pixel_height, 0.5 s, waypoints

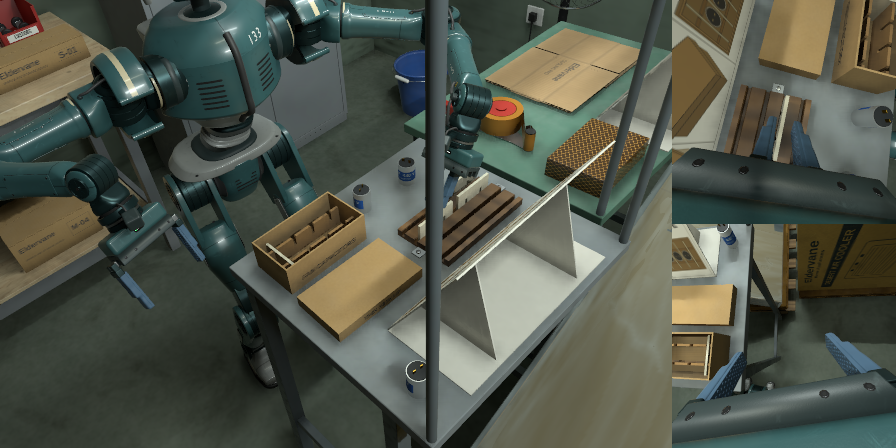R -356 709 649, 42 86 -28, -57 1 -82, 110. L 122 801 898, -35 88 -32, -67 0 74, 22. Base. Camera 890, -7 69 72, 99 11 0

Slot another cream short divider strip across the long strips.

R172277181 L435214045499500500500 B500500500
